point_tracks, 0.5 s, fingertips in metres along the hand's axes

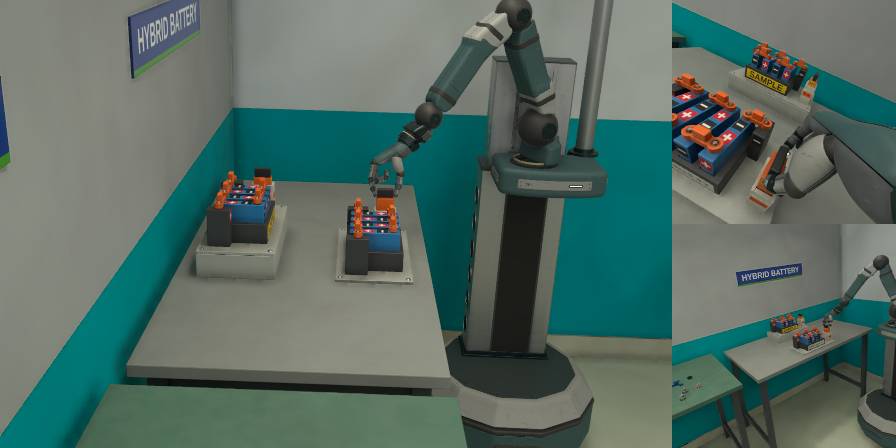R 131 -86 2163, -2 100 0, -100 -2 4, 23, tips 15 20 124, 15 72 125, 6 44 63. Base. Camera 798, 3 -94 -35
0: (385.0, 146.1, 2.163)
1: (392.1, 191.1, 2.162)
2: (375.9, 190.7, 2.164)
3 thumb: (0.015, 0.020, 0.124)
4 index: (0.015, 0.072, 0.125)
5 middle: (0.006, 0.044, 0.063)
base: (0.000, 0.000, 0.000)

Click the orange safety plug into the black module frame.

0: (384.9, 149.1, 2.166)
1: (389.2, 194.0, 2.165)
2: (378.7, 193.7, 2.166)
3 thumb: (0.017, 0.040, 0.120)
4 index: (0.018, 0.053, 0.120)
5 middle: (0.006, 0.045, 0.062)
